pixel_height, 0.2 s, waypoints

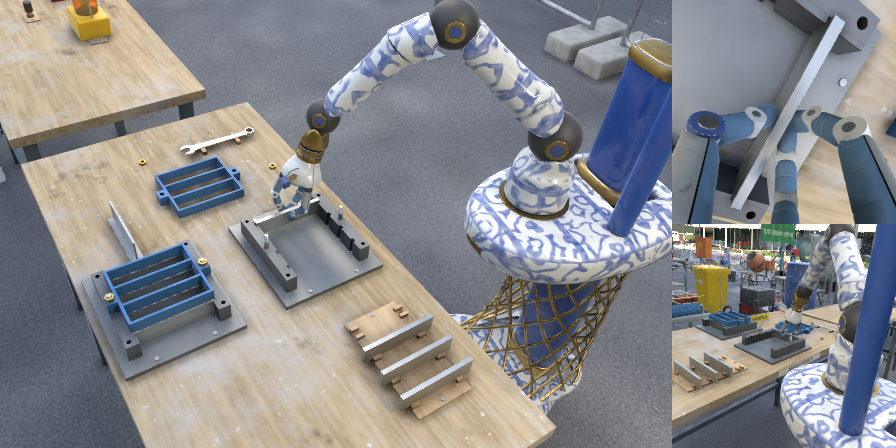R -59 980 1096, -29 94 -18, -55 -1 84, 4, tips 0 -14 145, 5 6 142, -5 6 142. Base. Camera 1031, 4 68 73, 100 -5 0

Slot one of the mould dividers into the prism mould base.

R287212046499500502515t500525483i477484479m524484479 B500500500
